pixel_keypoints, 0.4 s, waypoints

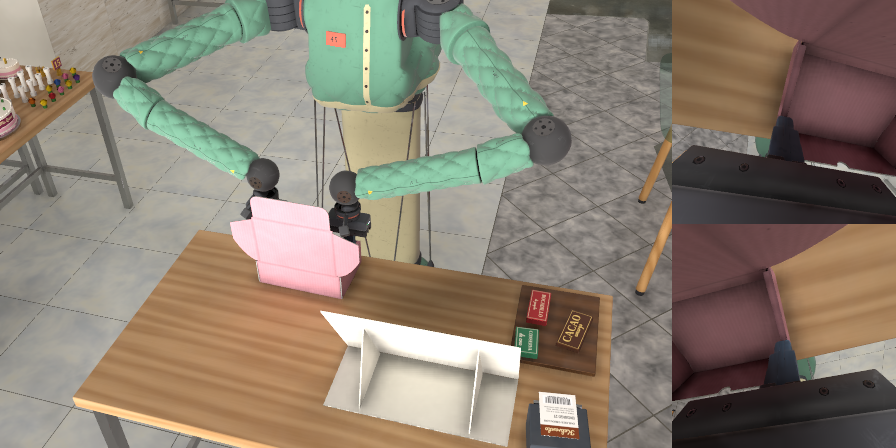R -182 34 2041, 6 79 61, -94 -17 31, 0. L 39 72 1969, 6 79 61, -94 -17 31, 0. Base. Camera 1346, -6 -79 -61

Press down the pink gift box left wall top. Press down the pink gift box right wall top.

R430469503438522503432520503 L511490503509541504519544502
